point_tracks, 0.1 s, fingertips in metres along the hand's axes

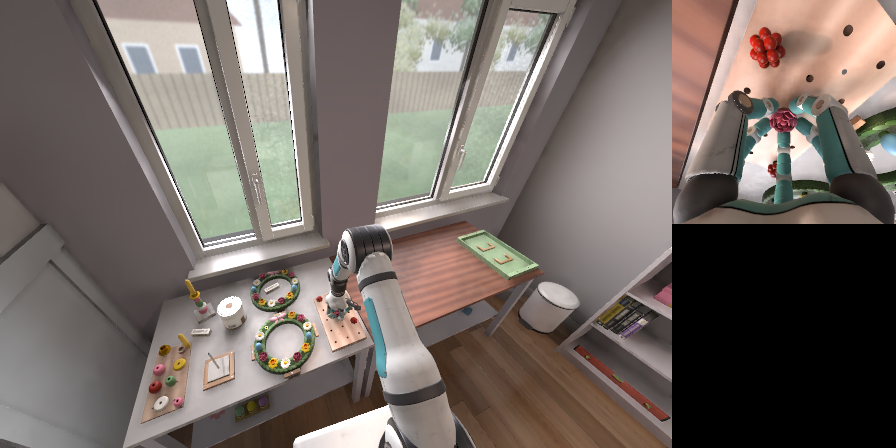R 8 406 1024, 0 82 57, -100 1 -2, 31, tips 0 -24 147, 22 -7 148, 13 18 147, -14 19 147, -23 -7 147. Camera 965, 0 -82 -58
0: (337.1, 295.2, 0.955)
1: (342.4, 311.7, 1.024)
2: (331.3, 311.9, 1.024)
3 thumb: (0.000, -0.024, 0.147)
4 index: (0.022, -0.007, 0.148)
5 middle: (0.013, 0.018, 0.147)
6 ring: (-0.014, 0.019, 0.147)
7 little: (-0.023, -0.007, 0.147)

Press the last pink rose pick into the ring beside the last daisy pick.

0: (337.1, 293.0, 0.946)
1: (340.8, 309.9, 1.015)
2: (333.0, 310.0, 1.015)
3 thumb: (0.000, -0.023, 0.147)
4 index: (0.019, -0.007, 0.147)
5 middle: (0.012, 0.016, 0.146)
6 ring: (-0.013, 0.018, 0.147)
7 little: (-0.021, -0.007, 0.147)
